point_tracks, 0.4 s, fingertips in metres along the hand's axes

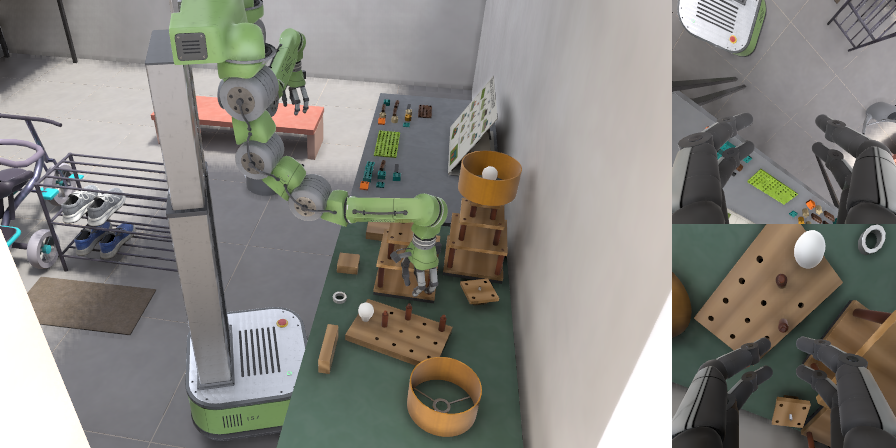R 224 168 1607, -2 80 60, -37 -57 74, 28, tips 18 -22 147, 18 22 147, -18 22 147, -18 -22 146. L -158 -450 2239, -1 81 59, -53 -51 68, 69, tips 18 43 147, 18 -43 147, -18 -43 146, -18 43 147. Base. Camera 1228, 1 -81 -59
0: (421.4, 250.6, 1.535)
1: (420.7, 289.9, 1.590)
2: (412.5, 278.7, 1.625)
3 thumb: (0.018, -0.022, 0.147)
4 index: (0.018, 0.022, 0.147)
5 middle: (-0.018, 0.022, 0.147)
6 ring: (-0.018, -0.022, 0.146)
10: (292.8, 75.6, 2.168)
11: (288.2, 101.3, 2.269)
12: (299.4, 109.9, 2.208)
13 thumb: (0.018, 0.043, 0.147)
14 index: (0.018, -0.043, 0.147)
15 middle: (-0.018, -0.043, 0.146)
16 ring: (-0.018, 0.043, 0.147)
base: (0.000, 0.000, 0.000)

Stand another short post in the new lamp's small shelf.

0: (419.9, 262.1, 1.556)
1: (418.5, 301.0, 1.608)
2: (413.0, 289.3, 1.646)
6 ring: (-0.018, -0.021, 0.146)
10: (292.9, 75.6, 2.168)
11: (288.2, 101.3, 2.270)
12: (299.5, 110.0, 2.208)
14 index: (0.018, -0.043, 0.146)
16 ring: (-0.018, 0.042, 0.146)
